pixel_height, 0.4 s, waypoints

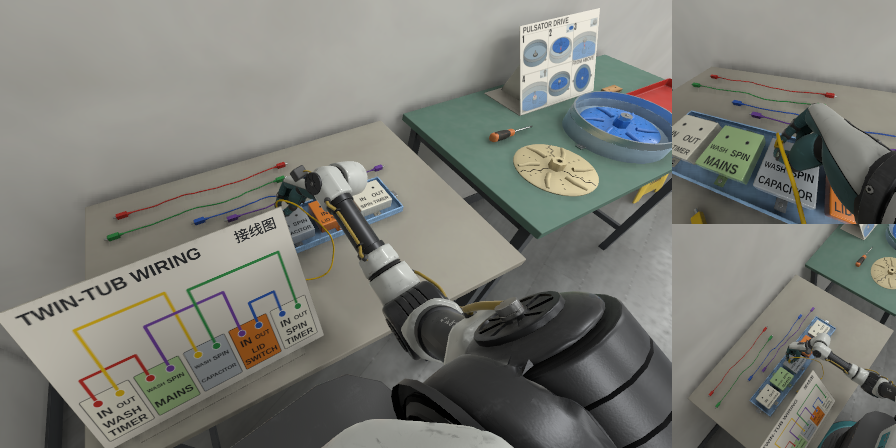R -142 601 539, -54 80 -26, -45 -2 89, 1, tips 15 35 124, 16 57 125, 7 45 63, -11 43 56, -22 42 51. Base. Camera 677, 0 77 64, 100 0 0

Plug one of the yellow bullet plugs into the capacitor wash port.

R279212070501500500499t502516495i503484493m500500500r500500500l501499500
